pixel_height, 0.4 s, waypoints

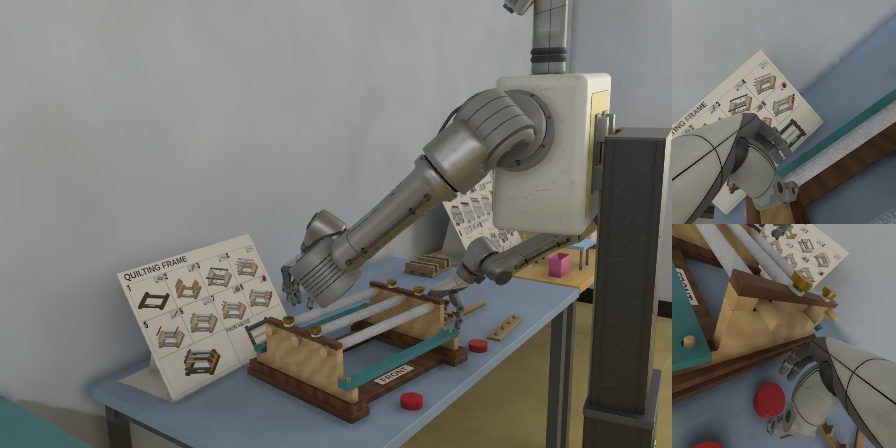R 280 689 1730, 1 100 0, -96 1 27, 61, tips 12 12 134, 26 90 135, 7 90 135, -11 44 71. L -98 554 1570, 0 100 0, 70 0 -71, 35, tips 14 -25 134, 26 -77 136, 6 -76 136, -11 -43 71. Base. Camera 739, -1 22 98, 100 3 0

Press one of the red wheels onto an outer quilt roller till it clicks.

R442325045500500500501t500500500i500500500m500500500r500500499 L302304176500500500499t499500500r500500500 B500500500
